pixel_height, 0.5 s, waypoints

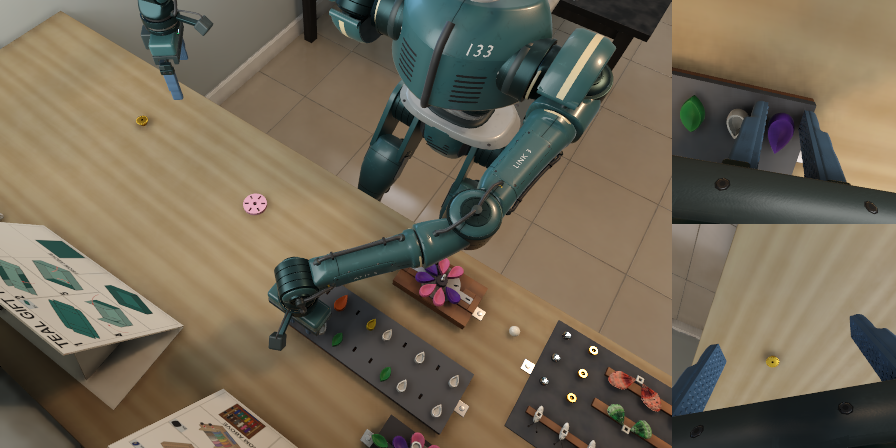R -329 745 795, -1 100 -1, 7 -1 -100, 110. L -60 931 307, 0 100 0, -81 0 58, 29. Base. Camera 962, 1 87 50, 100 -1 0

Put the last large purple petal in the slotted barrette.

R179073216 L301321030500500500487 B500500500
